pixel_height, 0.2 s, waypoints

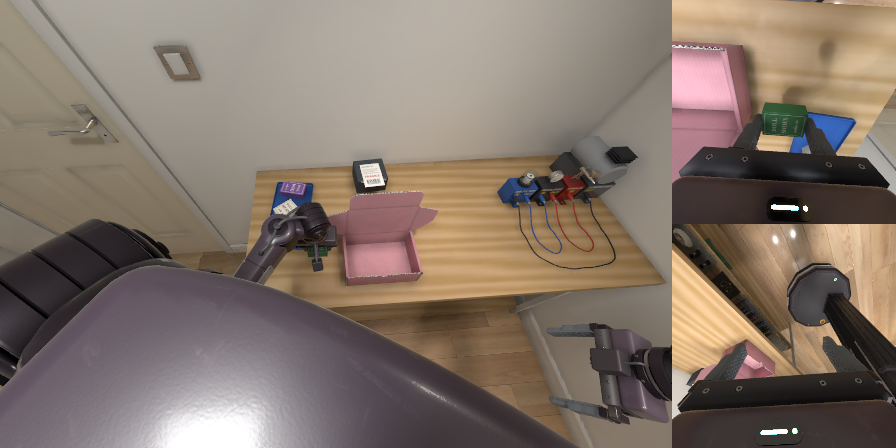R 409 533 23, -32 94 13, -37 0 -93, 110. L -57 679 338, -2 98 18, -100 -1 -3, 59. Head 27 58. Camera 807, 0 85 53, 100 0 0

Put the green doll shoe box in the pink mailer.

R557364274500500500500 L347253133498504499498 E499500
